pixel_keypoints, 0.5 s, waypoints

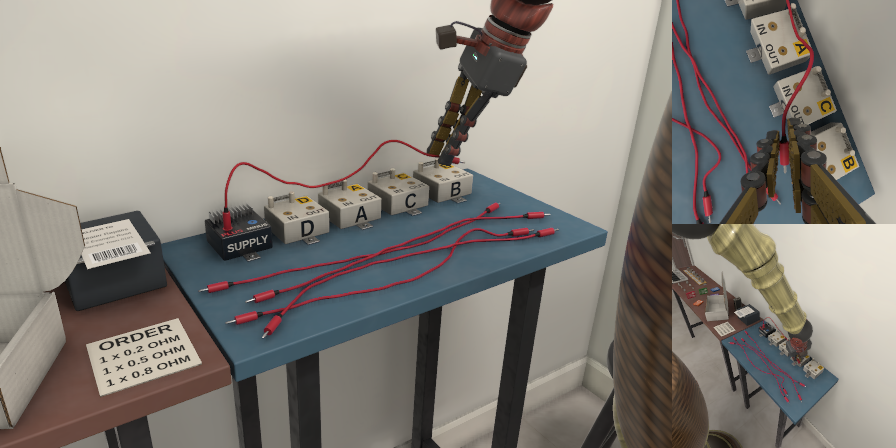R 170 -113 932, -32 76 57, -16 -64 75, 9. Camera 1179, -1 -90 -44

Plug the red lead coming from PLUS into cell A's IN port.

R645273425577348444579337436
